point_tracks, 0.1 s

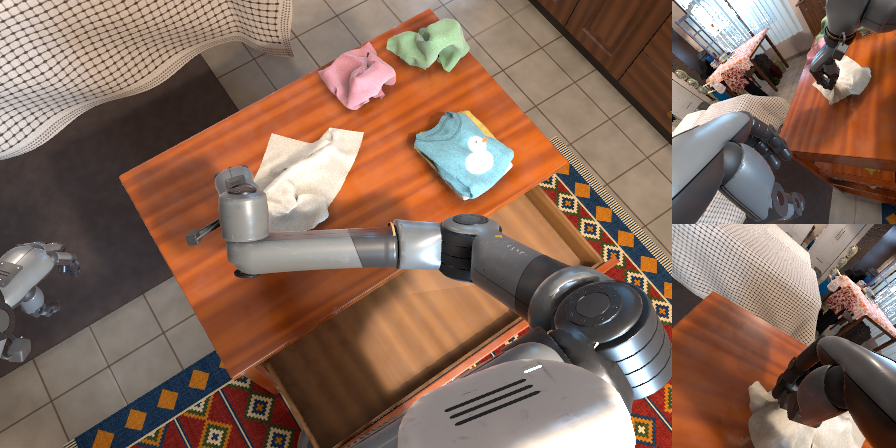R -187 -35 1050, 1 36 93, -33 -88 34, 0, tips 15 51 119, 24 54 123, 6 56 124, -13 51 121. L -422 97 843, 0 35 94, -25 91 -34, 40, tips 17 -19 123, 26 -75 125, 6 -75 125, -15 -76 121. Base. Camera 1834, -1 -36 -93
0: (224.0, 177.5, 0.938)
1: (238.1, 209.4, 1.047)
2: (235.3, 200.2, 1.054)
3: (0.015, 0.051, 0.119)
4: (0.024, 0.054, 0.123)
5: (0.006, 0.056, 0.124)
6: (-0.013, 0.051, 0.121)
10: (16.1, 264.8, 0.730)
11: (50.7, 305.4, 0.832)
12: (67.0, 268.5, 0.853)
13: (0.017, -0.019, 0.123)
14: (0.026, -0.075, 0.125)
15: (0.006, -0.075, 0.125)
16: (-0.015, -0.076, 0.121)
base: (0.000, 0.000, 0.000)

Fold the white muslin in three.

0: (219.8, 186.5, 0.938)
1: (234.3, 217.7, 1.046)
2: (231.5, 208.5, 1.053)
3: (0.021, 0.070, 0.109)
4: (0.023, 0.039, 0.116)
5: (0.006, 0.047, 0.120)
6: (-0.013, 0.052, 0.121)
10: (16.1, 264.9, 0.730)
11: (50.8, 305.5, 0.833)
12: (67.1, 268.5, 0.853)
16: (-0.015, -0.075, 0.121)
